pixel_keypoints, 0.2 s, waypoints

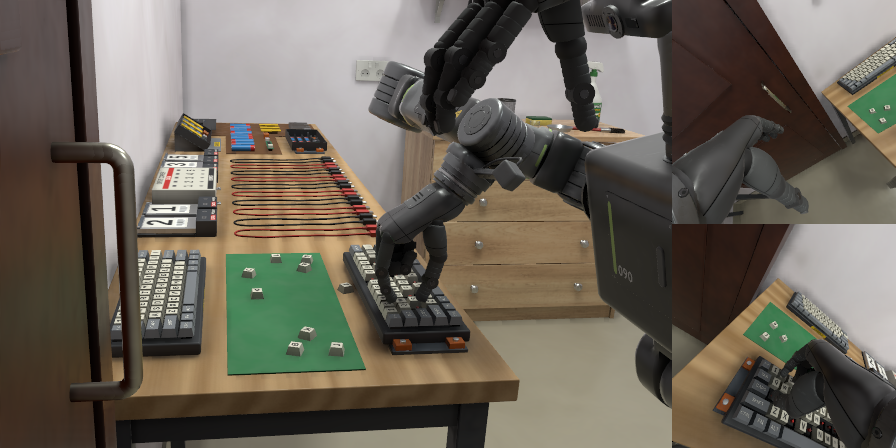R 90 86 886, -2 96 29, -99 2 -13, 12, tips 15 29 124, 15 67 125, 6 43 73, -10 40 65, -22 41 58. L 130 -81 521, -4 96 29, 99 -1 17, 96, tips 15 12 123, 21 -106 124, 4 -106 125, -13 -107 122, -28 -104 102. Base. Camera 387, 4 -96 -29

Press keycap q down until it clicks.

R576458501588593501567597502t500500500i500499500m500500500r500500501l500499501 L692108500746337500599334500 B500500500
